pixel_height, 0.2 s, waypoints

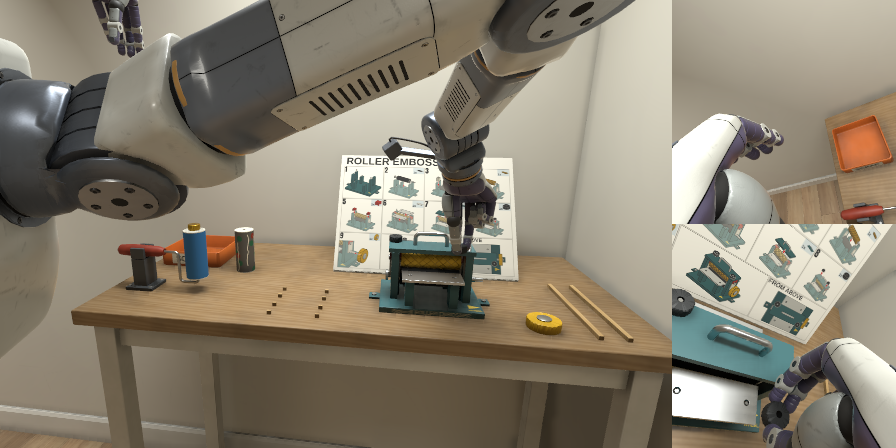R 216 195 656, 6 100 -4, 50 0 87, 17, tips 15 30 124, 23 62 125, 6 61 125, -10 42 56, -22 42 51. L -376 -141 759, 0 100 0, 16 0 -99, 96, tips 15 12 123, 21 -106 124, 4 -106 125, -13 -107 122, -28 -104 102. Base. Camera 335, 0 24 97, 100 -1 0

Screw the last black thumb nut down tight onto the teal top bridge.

R462237148500445500486t502516495i499491497m500493497r500500501l500500500 L125043476 B500500500
